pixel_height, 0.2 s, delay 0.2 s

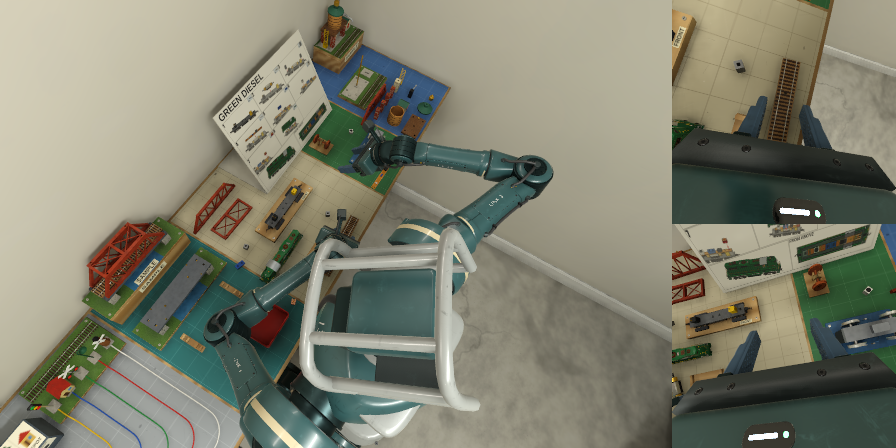R 136 908 633, -55 76 34, 52 -1 85, 70. L 128 1008 430, 26 80 55, 90 1 -44, 46. Base. Camera 1057, 10 90 42, 99 -11 0

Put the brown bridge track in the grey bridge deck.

R348159149 L343237017500500500500 B500500500
